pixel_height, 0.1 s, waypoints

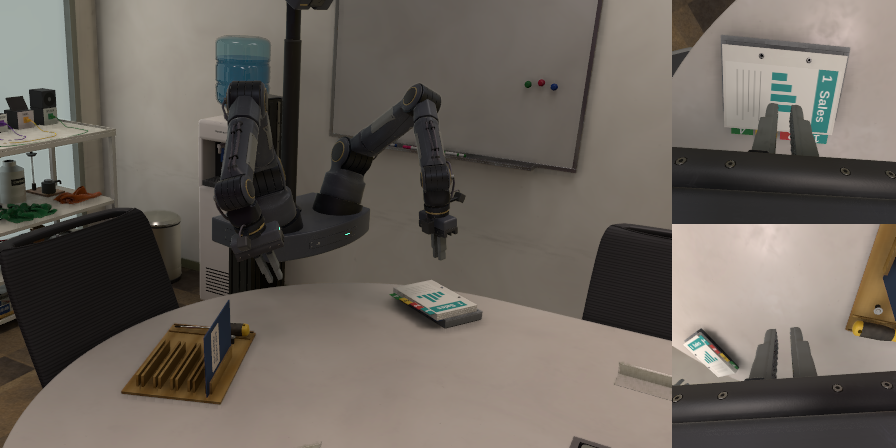R -112 617 1527, 39 90 18, -92 39 1, 13. L 320 666 1860, 15 98 9, 52 0 -85, 12. Base. Camera 836, 2 30 95, 100 -5 0

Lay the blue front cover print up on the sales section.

R223286219484515543500 L438253171 B501500500
